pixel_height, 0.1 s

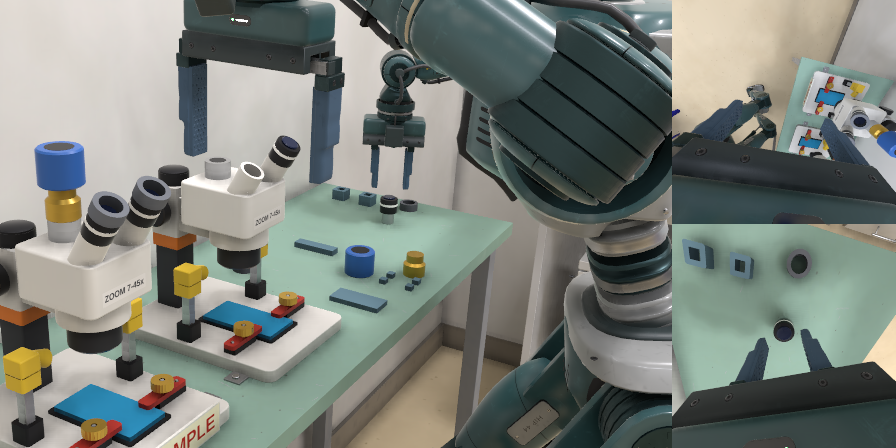R 122 476 1524, 0 100 0, 100 0 -5, 46. L -56 189 668, -1 100 1, -87 -1 48, 110. Base. Camera 541, 2 35 94, 100 -4 0

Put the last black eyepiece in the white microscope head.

R389191042 L255152351
